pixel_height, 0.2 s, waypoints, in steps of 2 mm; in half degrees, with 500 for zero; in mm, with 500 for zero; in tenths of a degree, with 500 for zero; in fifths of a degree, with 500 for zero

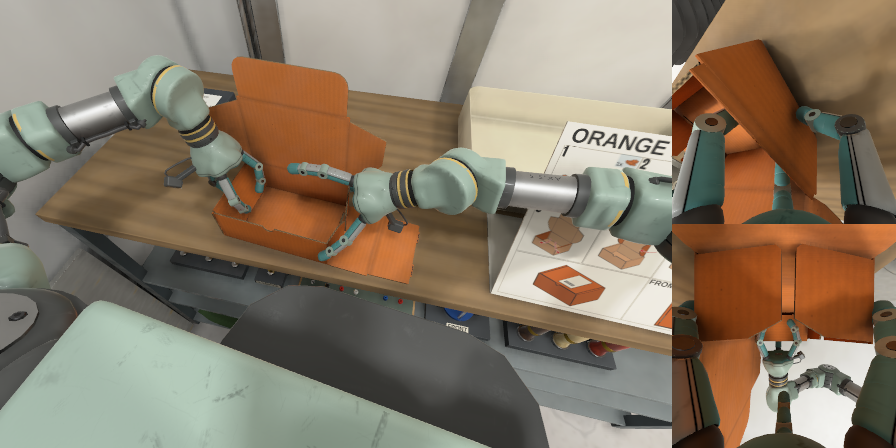R -28 437 346, -84 50 23, -47 -43 -77, 142, tips 0 -93 140, 83 50 138, -78 45 142. L -193 488 407, 25 97 -8, -92 26 28, 44, tips 0 24 146, 30 -18 147, -25 -18 147. Base. Head 19 55. Camera 1363, 0 82 57, 100 0 0

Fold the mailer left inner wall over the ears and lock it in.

R320203463500500500500t500504502i497496503m500500500 L244195436500499501484t500497500i500501500m503506499 B500500500
